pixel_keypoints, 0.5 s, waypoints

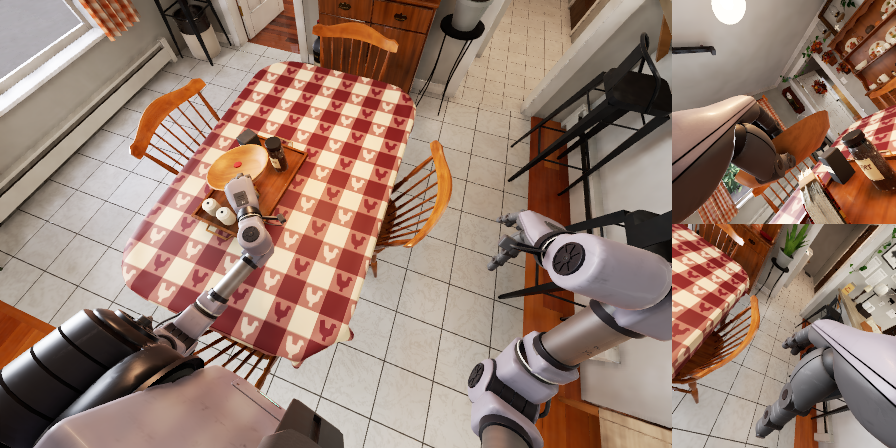R 357 40 488, 0 39 92, 50 -80 34, 96, tips 15 -12 123, 26 105 124, 5 106 125, -16 106 122, -40 102 103. L -279 -133 716, -28 -41 87, 23 85 47, 0, tips 15 -35 123, 21 -50 124, 5 -47 123, -11 -45 121, -29 -51 109. Base. Head 30 67. Camera 1632, 0 -39 -92

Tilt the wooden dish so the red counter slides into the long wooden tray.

R709493500t500500500i500500500 L402480439412479462409469469t502465482i498521488m500506496r500503498l500503499 B500500500 E500499
